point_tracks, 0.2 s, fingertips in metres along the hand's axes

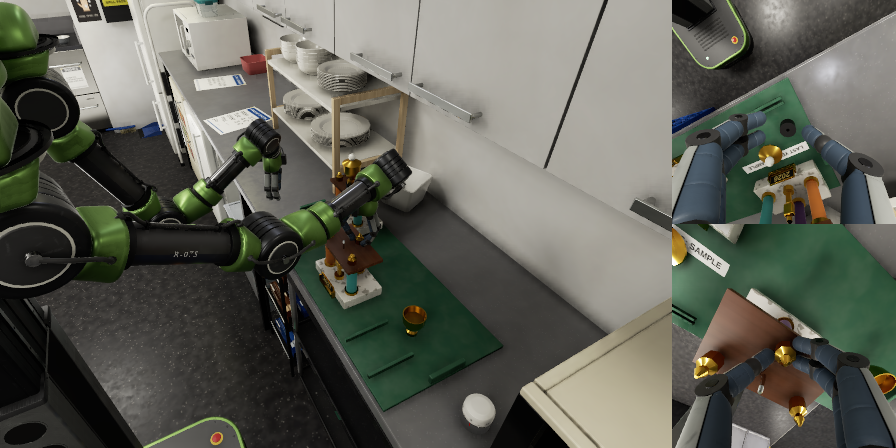R 62 36 1078, 1 79 62, 93 23 -30, 19, tips 0 -19 145, 12 18 147, -12 16 147. L -192 -106 1287, 0 79 62, 9 -61 78, 39, tips 0 28 145, 12 -28 147, -12 -28 146. Base. Camera 1856, -1 -78 -62
0: (359.3, 199.7, 1.004)
1: (351.2, 234.7, 1.084)
2: (364.9, 238.1, 1.072)
3 thumb: (0.000, -0.019, 0.145)
4 index: (0.012, 0.018, 0.147)
5 middle: (-0.012, 0.016, 0.147)
10: (271.5, 156.8, 1.213)
11: (277.1, 185.1, 1.310)
12: (273.2, 195.2, 1.264)
13 thumb: (0.000, 0.028, 0.145)
14 index: (0.012, -0.028, 0.147)
15 middle: (-0.012, -0.028, 0.146)
base: (0.000, 0.000, 0.000)

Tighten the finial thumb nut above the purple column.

0: (359.5, 199.5, 1.005)
1: (352.1, 234.6, 1.084)
2: (364.2, 237.8, 1.073)
3 thumb: (0.000, -0.017, 0.144)
4 index: (0.012, 0.013, 0.145)
5 middle: (-0.012, 0.012, 0.145)
10: (271.5, 156.8, 1.213)
11: (277.1, 185.0, 1.310)
12: (273.3, 195.2, 1.264)
14 index: (0.012, -0.028, 0.146)
15 middle: (-0.012, -0.027, 0.146)
